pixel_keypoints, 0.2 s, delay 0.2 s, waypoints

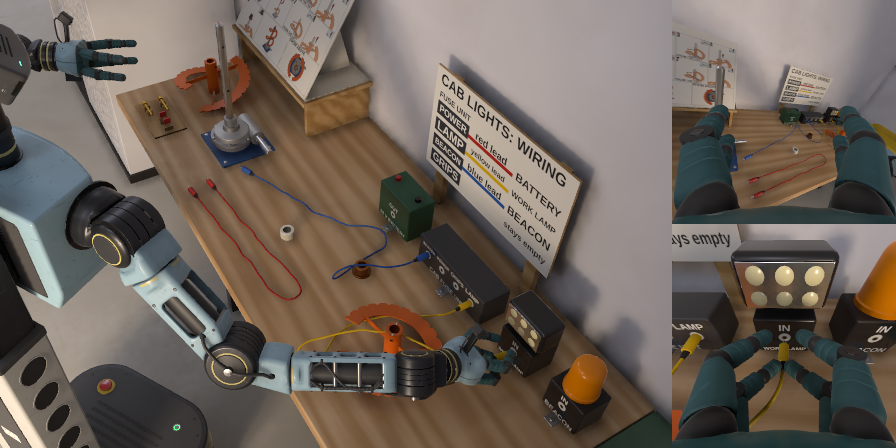R 301 242 1322, 77 -3 64, 52 61 -59, 23, tips 19 -19 131, 19 20 131, -19 8 128, -19 -10 129. L -438 -341 1468, 100 3 9, 7 46 -88, 112, tips 19 66 131, 19 -66 131, -19 -66 131, -19 66 131. Base. Camera 1180, 1 -70 -72

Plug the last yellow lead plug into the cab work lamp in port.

R619704500653677500668702500t500500499i500500499m500487494r500516492 L231250500283267500296243500 B500500500
